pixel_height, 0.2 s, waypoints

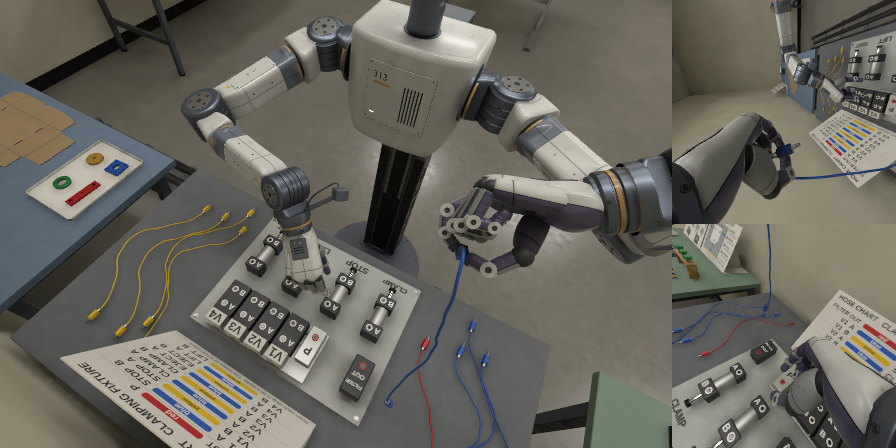R 3 681 323, 34 94 0, 0 0 -100, 20, tips 15 22 124, 15 71 126, 6 44 74, -10 40 66, -21 39 60. L 142 335 185, -62 63 -47, 62 3 -78, 1, tips 19 -36 106, 18 -60 106, 6 -46 63, -11 -43 56, -22 -42 51. Base. Camera 897, 3 82 57, 100 -3 0

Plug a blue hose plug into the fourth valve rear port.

R325280215t500500501i499500500m500500500r500500500l500500500 L443200592499511502499t501491496i502510495m500500500r501501499l501500500 B500500500
